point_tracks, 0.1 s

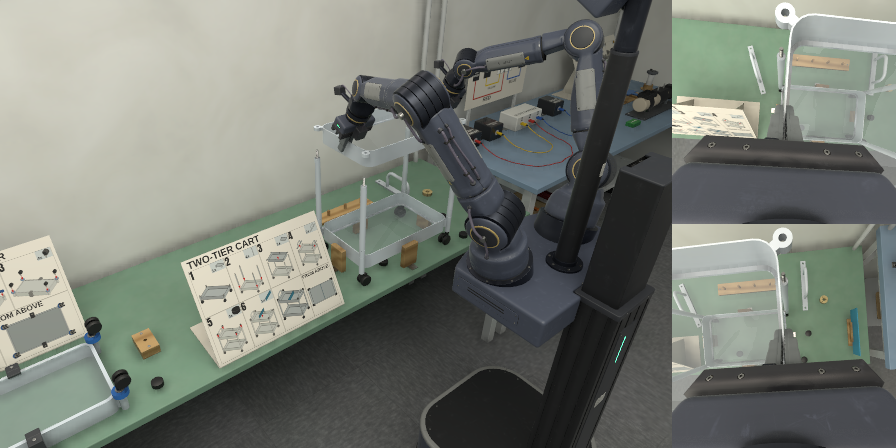R 319 -350 1721, -28 53 80, 80 -33 50, 3. L 21 -225 1534, -28 54 80, 80 -33 50, 3. Base. Camera 1791, -1 -84 -55
0: (449.4, 88.4, 1.626)
1: (430.2, 116.4, 1.716)
2: (435.1, 114.8, 1.727)
10: (355.2, 116.7, 1.438)
11: (345.5, 144.5, 1.540)
12: (339.3, 146.5, 1.528)
base: (0.000, 0.000, 0.000)

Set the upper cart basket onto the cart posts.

0: (449.1, 90.8, 1.630)
1: (430.1, 118.4, 1.720)
2: (434.5, 117.0, 1.730)
10: (355.3, 119.3, 1.443)
11: (344.9, 147.1, 1.543)
12: (339.3, 148.9, 1.532)
